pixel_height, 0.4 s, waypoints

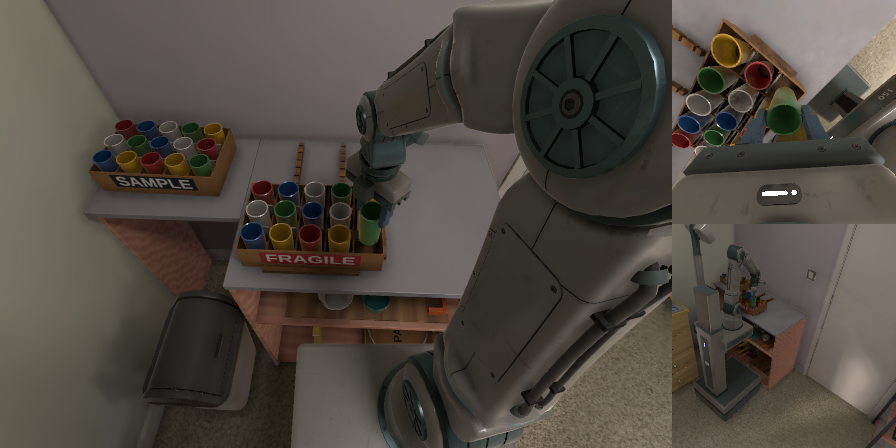R 71 510 393, 0 100 1, 68 0 -74, 49. Base. Head 0 54. Camera 685, 0 81 58, 100 0 0

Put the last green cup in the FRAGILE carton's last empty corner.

R370224133500500500494 B500500500
